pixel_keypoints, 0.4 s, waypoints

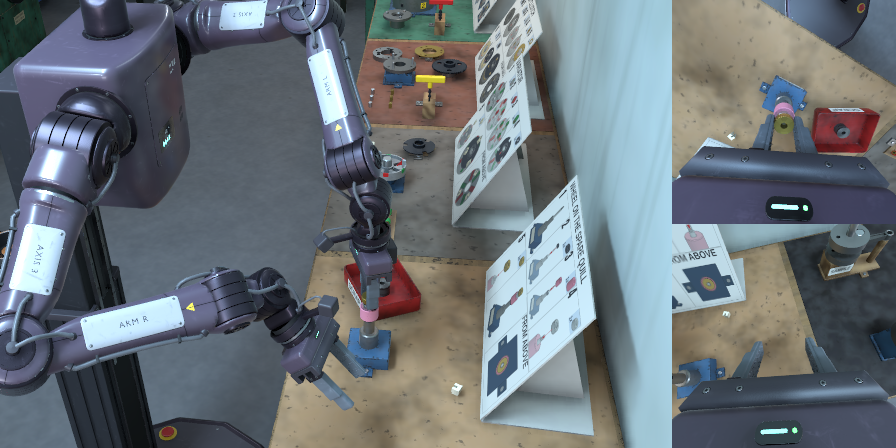R 23 254 1247, 64 71 28, -28 56 -78, 60. L 61 131 1440, 1 82 58, -25 -56 79, 27. Base. Camera 1082, -1 -82 -57

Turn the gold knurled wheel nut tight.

R464662500 L533527500528591504538622496 B500500500
